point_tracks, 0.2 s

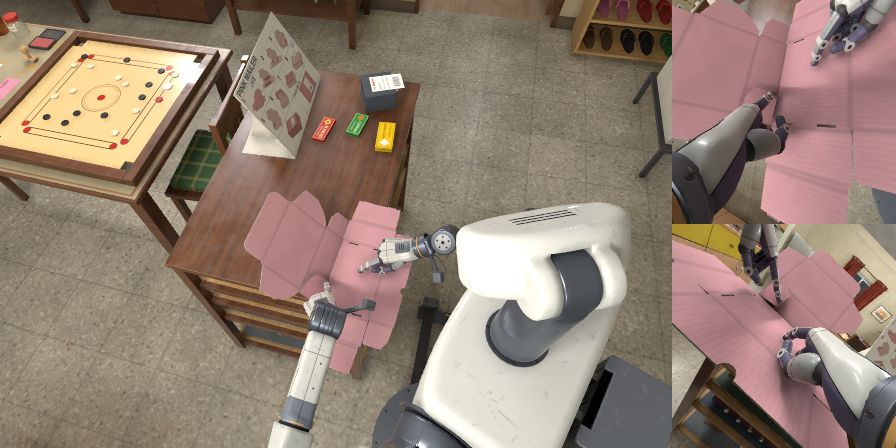R 131 132 1281, -29 51 81, -96 -18 -23, 0, tips 33 78 94, 29 110 121, 5 40 64, -10 38 59, -22 37 55. L -14 254 1173, 11 64 76, 28 71 -64, 0, tips 33 -78 94, 33 -146 94, 5 -40 64, -10 -37 59, -22 -38 54. Base. Camera 1965, -7 -54 -84
0: (397.1, 249.8, 1.184)
1: (383.4, 269.4, 1.283)
2: (377.0, 268.2, 1.279)
3: (0.033, 0.078, 0.094)
4: (0.029, 0.110, 0.121)
5: (0.005, 0.040, 0.064)
6: (-0.010, 0.038, 0.059)
7: (-0.022, 0.037, 0.055)
10: (324.2, 295.4, 1.082)
11: (330.8, 322.2, 1.167)
12: (328.8, 315.7, 1.180)
13: (0.033, -0.078, 0.094)
14: (0.033, -0.146, 0.094)
15: (0.005, -0.040, 0.064)
16: (-0.010, -0.037, 0.059)
17: (-0.022, -0.038, 0.054)
base: (0.000, 0.000, 0.000)

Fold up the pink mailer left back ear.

0: (396.0, 251.3, 1.191)
1: (384.3, 270.8, 1.292)
2: (377.7, 269.8, 1.288)
4: (0.028, 0.094, 0.126)
6: (-0.010, 0.038, 0.058)
10: (323.9, 295.1, 1.084)
11: (330.7, 322.1, 1.168)
12: (328.5, 315.3, 1.181)
14: (0.025, -0.150, 0.088)
15: (0.005, -0.041, 0.064)
